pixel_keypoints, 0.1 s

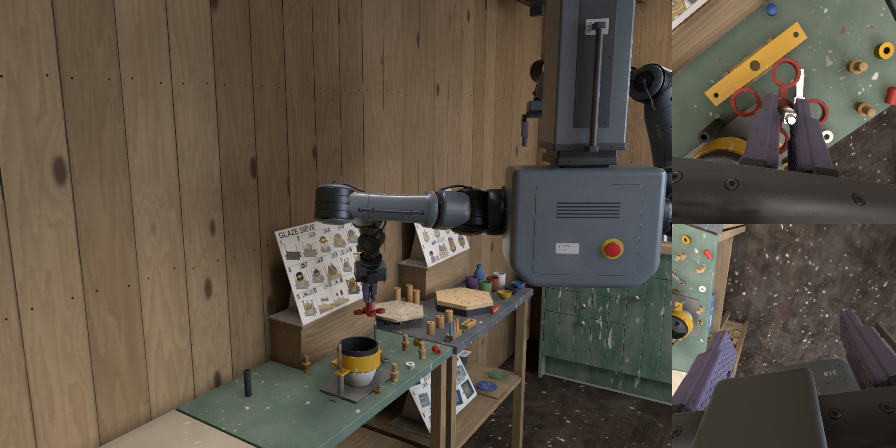R 622 -246 1692, 2 98 18, 99 1 -15, 94. L 105 231 1786, -1 88 47, 99 -5 11, 14. Base. Camera 774, -2 -98 -18

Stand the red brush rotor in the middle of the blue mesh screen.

R706316500685377500724376500 L528555479533603479527604482 B500500500
